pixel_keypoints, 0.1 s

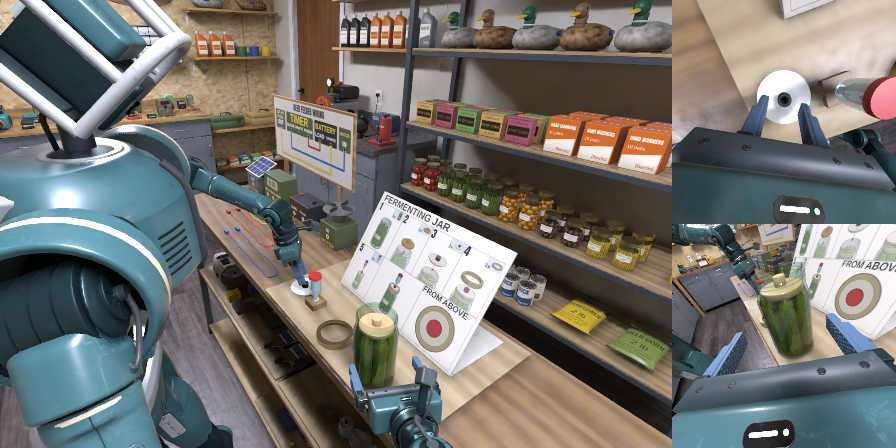R 91 265 688, -17 -27 95, 98 -7 16, 110. L -98 148 1081, 27 85 44, 4 45 -89, 42. Camera 663, 1 -90 -44

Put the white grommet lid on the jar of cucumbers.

R571788500 L454531505
